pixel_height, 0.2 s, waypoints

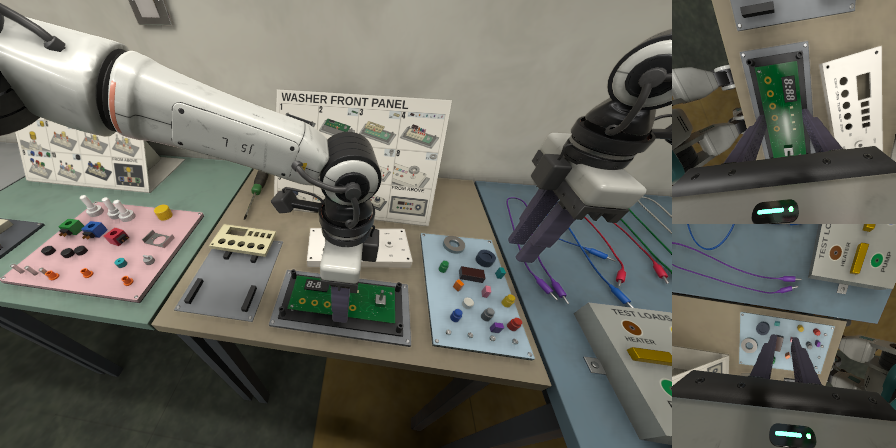R 308 330 281, 0 100 0, -14 0 -99, 28. L 12 414 240, 0 100 0, 14 0 99, 67. Base. Camera 451, 0 70 71, 100 0 0

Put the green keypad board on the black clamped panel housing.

R522245121 L342295032500500500495 B500500500
